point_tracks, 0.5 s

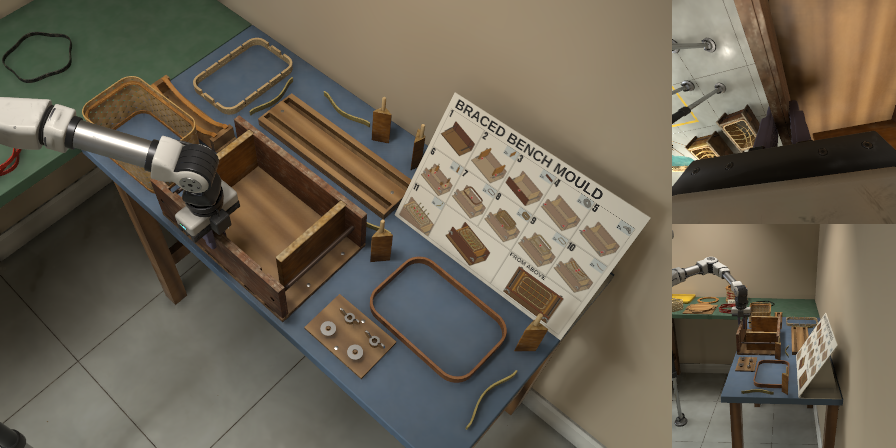R -233 27 1367, 1 54 84, 69 -61 39, 16. Base. Camera 1264, -1 -54 -84
0: (205.0, 202.3, 1.266)
1: (208.0, 242.9, 1.360)
2: (222.0, 231.4, 1.374)
base: (0.000, 0.000, 0.000)

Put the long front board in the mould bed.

0: (206.6, 201.2, 1.269)
1: (212.7, 239.3, 1.366)
2: (220.4, 233.0, 1.374)
